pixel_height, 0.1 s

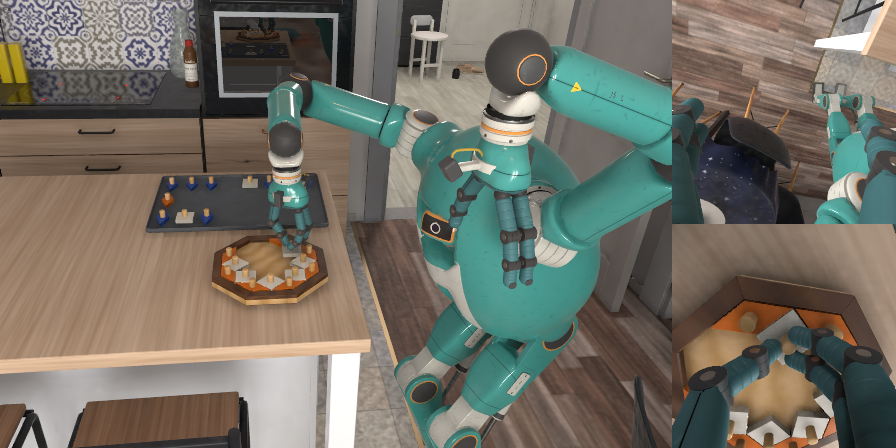R -79 656 1114, 4 100 -2, 90 -4 -43, 3, tips 0 -10 146, 12 12 147, -12 8 147. L 207 381 652, 0 100 0, -34 0 94, 126, tips 0 75 145, 12 -74 147, -12 -74 147. Base. Camera 702, 2 48 88, 100 -3 0

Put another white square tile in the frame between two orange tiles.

R289240044500500500499m500500500 L484243321 B500500500
